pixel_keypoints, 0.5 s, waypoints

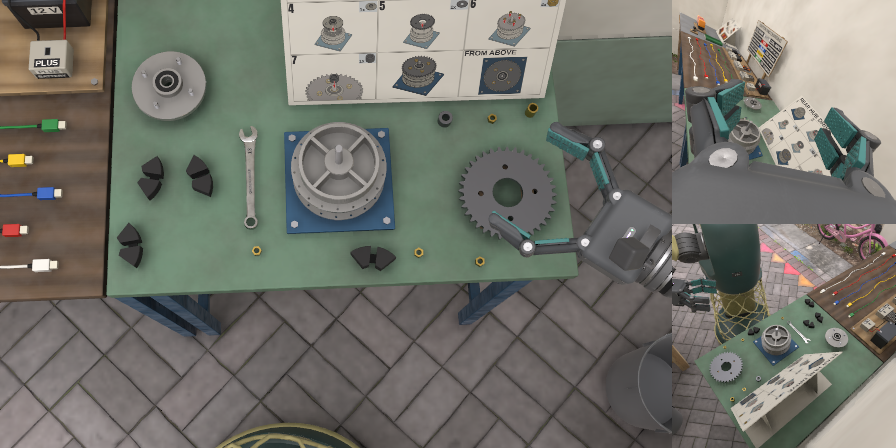R 202 -50 781, -80 -55 25, 55 -83 -4, 99. Camera 1115, 0 -26 -97

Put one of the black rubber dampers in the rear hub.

R636541564534467577610385589
